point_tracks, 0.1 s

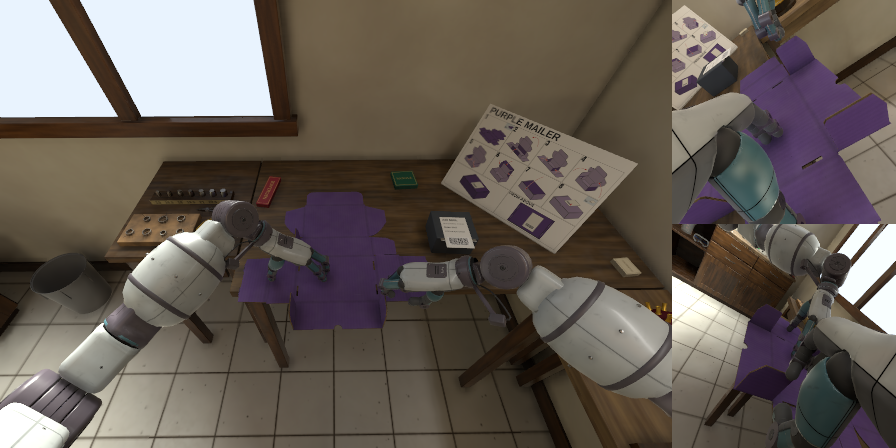R 157 181 720, -26 56 79, -94 -34 -7, 20, tips 24 30 134, 25 86 135, 9 55 93. L -107 144 817, 2 65 76, -100 4 -1, 119, tips 21 14 151, 30 -130 153, 6 -131 154. Base. Head 0 49. Camera 729, 0 -66 -75
0: (423.7, 276.8, 0.626)
1: (406.7, 299.6, 0.722)
2: (391.7, 294.4, 0.719)
3: (0.024, 0.030, 0.134)
4: (0.025, 0.086, 0.135)
5: (0.009, 0.055, 0.093)
10: (291.0, 249.4, 0.726)
11: (271.6, 275.6, 0.817)
12: (321.6, 273.7, 0.818)
13: (0.021, 0.014, 0.151)
14: (0.030, -0.130, 0.153)
15: (0.006, -0.131, 0.154)
base: (0.000, 0.000, 0.000)
head: (-0.001, 0.849)

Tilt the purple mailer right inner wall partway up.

0: (442.8, 285.6, 0.634)
1: (416.9, 302.4, 0.734)
2: (403.9, 293.9, 0.731)
3: (0.024, 0.030, 0.133)
10: (292.2, 251.3, 0.733)
11: (272.7, 276.8, 0.821)
12: (318.8, 276.3, 0.825)
13: (0.022, 0.013, 0.152)
15: (0.006, -0.121, 0.156)
